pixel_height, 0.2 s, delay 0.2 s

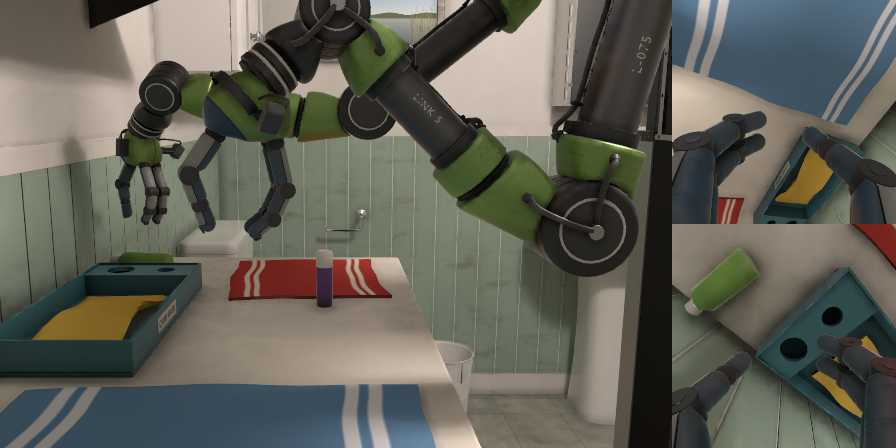R -358 177 1146, -7 100 -3, 76 4 -65, 60, tips 0 -39 146, 12 38 147, -12 38 146. L -109 110 663, -17 99 0, -92 -16 -35, 33, tips 0 26 146, 12 -24 147, -12 -24 147. Base. Camera 318, 0 17 99, 100 0 0

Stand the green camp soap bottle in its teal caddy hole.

R141221116490551525505t500498500i500503500m500503500 L232219208t500500500i500500500m500500500 B500500500
